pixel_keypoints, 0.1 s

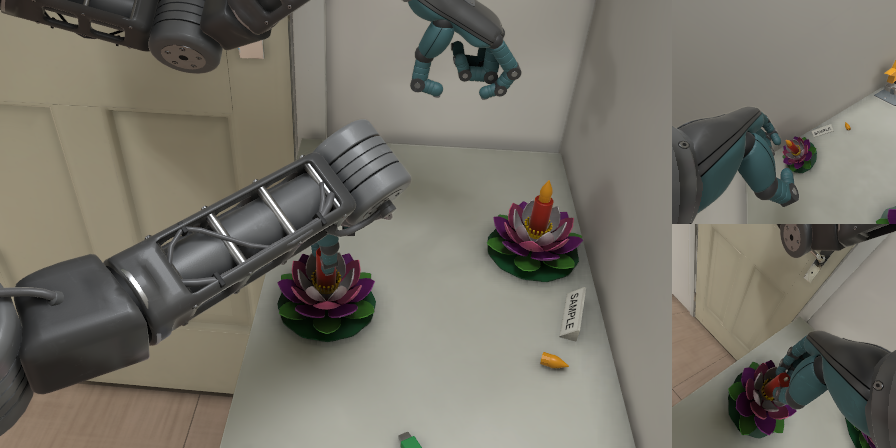R -11 39 827, 0 77 64, -16 -63 76, 16, tips 16 33 124, 24 64 125, 6 64 125, -10 42 58. L 143 -144 800, -1 80 60, -99 -7 8, 25, tips 16 -19 107, 16 -75 107, 6 -43 74, -10 -40 66. Base. Camera 647, 0 -77 -64

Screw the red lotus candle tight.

R488428503491559509489541496t501521492i499489497m499490496r500500498 L634160500600311500643315500t500499500i500500500m500500500r500500499
